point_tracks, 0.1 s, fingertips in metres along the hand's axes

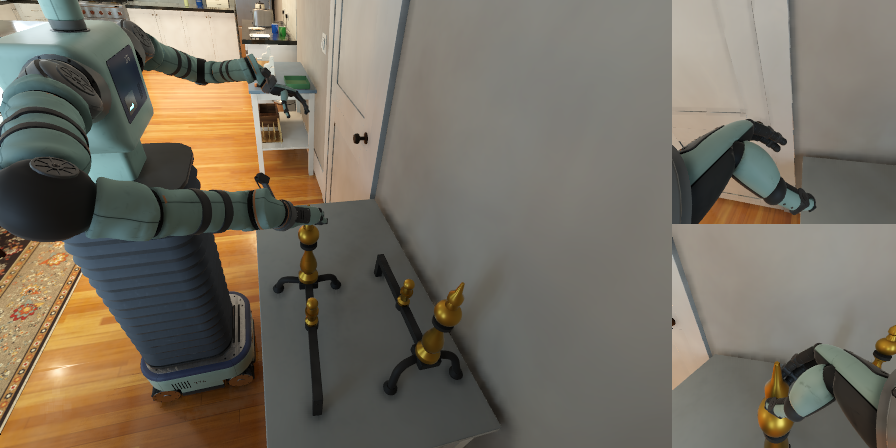R -68 -13 752, -8 14 99, 100 2 8, 24, tips 12 21 104, 18 57 105, 4 57 105. L -136 -394 1069, 40 90 15, -72 41 -56, 69, tips 13 1 104, 18 -81 106, 3 -80 106. Base. Camera 1552, 6 -76 -64
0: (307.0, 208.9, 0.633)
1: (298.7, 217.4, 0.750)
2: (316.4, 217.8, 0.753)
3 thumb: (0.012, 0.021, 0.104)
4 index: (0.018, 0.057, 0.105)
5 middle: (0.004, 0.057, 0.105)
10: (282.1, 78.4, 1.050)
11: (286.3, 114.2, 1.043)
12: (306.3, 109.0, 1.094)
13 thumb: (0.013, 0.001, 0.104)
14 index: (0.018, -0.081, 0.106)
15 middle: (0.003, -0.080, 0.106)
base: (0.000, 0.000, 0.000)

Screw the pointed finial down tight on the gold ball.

0: (304.1, 208.9, 0.633)
1: (301.6, 217.4, 0.752)
2: (312.8, 218.1, 0.752)
3 thumb: (0.015, 0.050, 0.093)
4 index: (0.017, 0.039, 0.098)
5 middle: (0.004, 0.048, 0.101)
10: (282.2, 78.4, 1.050)
11: (286.3, 114.3, 1.043)
12: (306.4, 109.1, 1.093)
13 thumb: (0.013, 0.002, 0.104)
15 middle: (0.003, -0.081, 0.106)
base: (0.000, 0.000, -0.001)
